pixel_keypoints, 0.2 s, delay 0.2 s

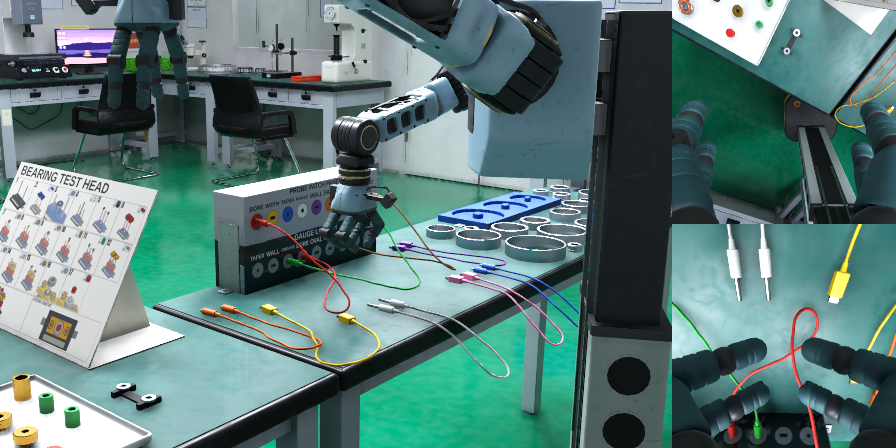R 32 54 1588, -2 97 25, -62 18 -76, 21, tips 19 -18 109, 19 19 109, -19 18 109, -19 -18 109. L -238 -167 1085, 0 97 24, 20 -23 95, 112, tips 19 66 131, 19 -66 131, -19 -66 131, -19 66 131. Base. Camera 538, 0 -97 -24

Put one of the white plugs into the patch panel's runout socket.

R556499489560590487550596489t500500500i500500500m500500500r500501500 L310160500335298500293311500 B500500500
